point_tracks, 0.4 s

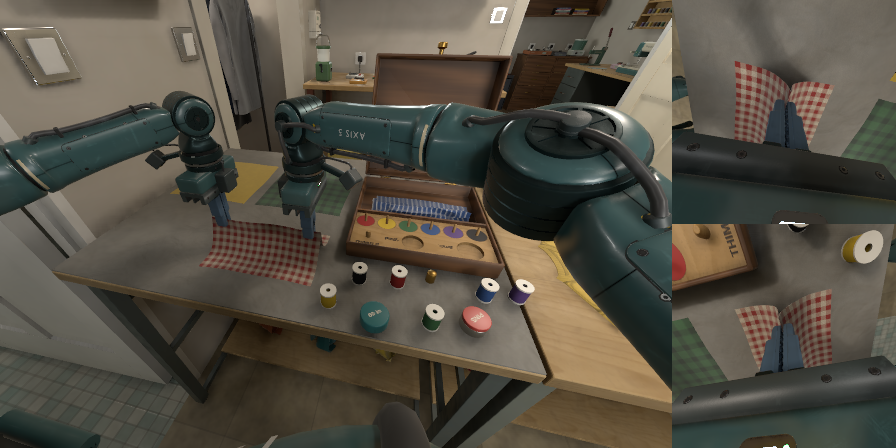R -53 13 499, -1 79 61, -21 60 -77, 2. L -237 -11 535, -1 79 61, 22 -60 77, 2. Base. Head 12 38. Camera 389, 0 -79 -61
0: (304.1, 174.1, 0.426)
1: (309.7, 226.2, 0.508)
2: (306.4, 233.1, 0.491)
10: (204.9, 164.8, 0.461)
11: (225.2, 215.0, 0.543)
12: (219.4, 221.0, 0.526)
base: (0.000, 0.000, 0.000)
head: (0.208, 0.662)

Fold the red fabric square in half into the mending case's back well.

0: (303.1, 155.6, 0.406)
1: (309.1, 213.1, 0.488)
2: (305.9, 219.5, 0.471)
10: (199.4, 146.8, 0.440)
11: (221.2, 201.9, 0.522)
12: (215.2, 207.5, 0.505)
